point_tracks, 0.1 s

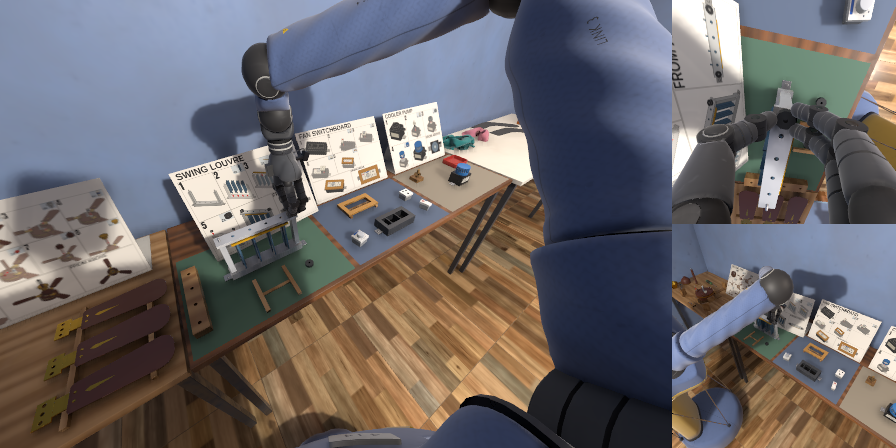R -141 -53 687, 0 75 66, 66 50 -57, 16, tips 0 -21 176, 15 18 178, -15 18 178. Base. Camera 589, 0 -75 -66
0: (283.4, 170.0, 0.608)
1: (286.0, 203.0, 0.697)
2: (292.4, 208.3, 0.677)
3: (0.000, -0.021, 0.176)
4: (0.015, 0.018, 0.178)
5: (-0.015, 0.018, 0.178)
base: (0.000, 0.000, 0.000)

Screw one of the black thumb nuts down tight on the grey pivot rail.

0: (283.7, 169.7, 0.608)
1: (289.1, 203.4, 0.695)
2: (290.2, 207.4, 0.679)
3: (0.000, -0.010, 0.172)
4: (0.015, 0.013, 0.176)
5: (-0.015, 0.012, 0.176)
